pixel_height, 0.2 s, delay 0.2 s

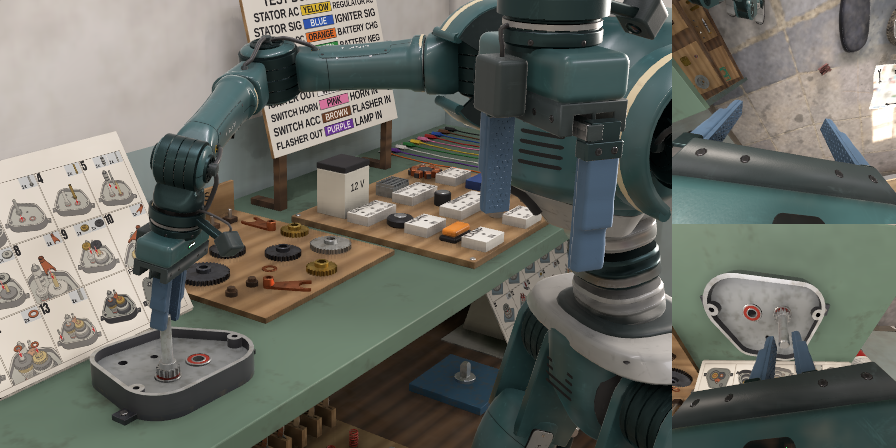R -217 524 1142, -16 99 5, -33 0 -94, 23. L 137 217 626, 0 100 0, 33 0 -95, 110. Base. Camera 635, 0 33 94, 100 0 0

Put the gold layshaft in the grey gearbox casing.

R173283140500503500500 L536220417
